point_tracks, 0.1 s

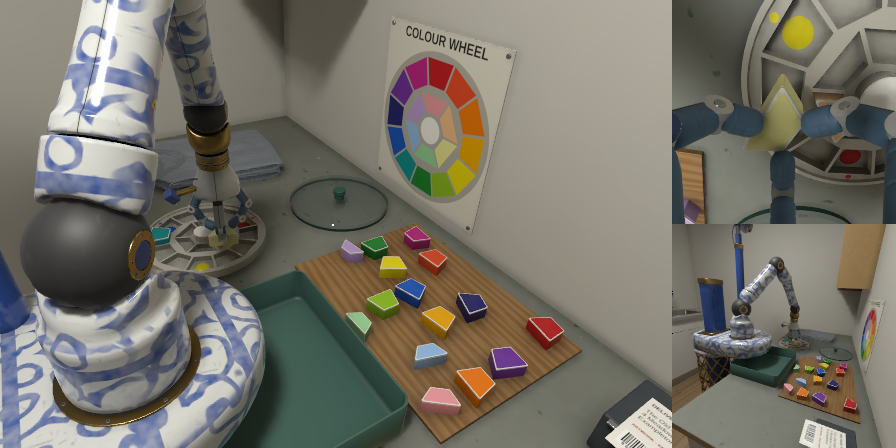R -230 14 915, -2 83 56, -22 -55 81, 29, tips 0 -23 132, 19 10 132, -19 10 132. Base. Camera 614, 3 -83 -56
0: (214.4, 177.5, 0.848)
1: (222.0, 236.8, 0.895)
2: (221.5, 223.4, 0.934)
3: (0.000, -0.023, 0.132)
4: (0.019, 0.010, 0.132)
5: (-0.019, 0.010, 0.132)
base: (0.000, 0.000, 0.000)

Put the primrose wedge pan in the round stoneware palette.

0: (196.6, 178.7, 0.875)
1: (204.7, 234.0, 0.929)
2: (205.7, 224.8, 0.957)
3: (0.000, -0.018, 0.129)
4: (0.014, 0.006, 0.128)
5: (-0.014, 0.006, 0.129)
